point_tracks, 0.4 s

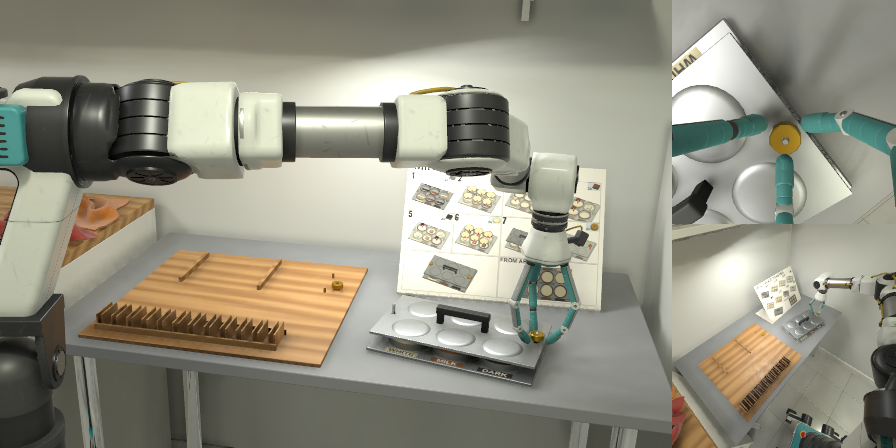R 358 197 1328, -1 95 32, -2 32 -95, 32, tips 0 -22 199, 19 11 199, -19 12 199. Base. Camera 1421, 1 -95 -32
0: (542.7, 271.2, 1.290)
1: (532.3, 326.8, 1.353)
2: (539.2, 340.2, 1.304)
3: (0.000, -0.022, 0.199)
4: (0.019, 0.011, 0.199)
5: (-0.019, 0.012, 0.199)
base: (0.000, 0.000, 0.000)

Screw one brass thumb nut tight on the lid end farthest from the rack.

0: (542.4, 271.5, 1.290)
1: (522.2, 329.4, 1.345)
2: (549.3, 338.4, 1.312)
4: (0.019, 0.012, 0.199)
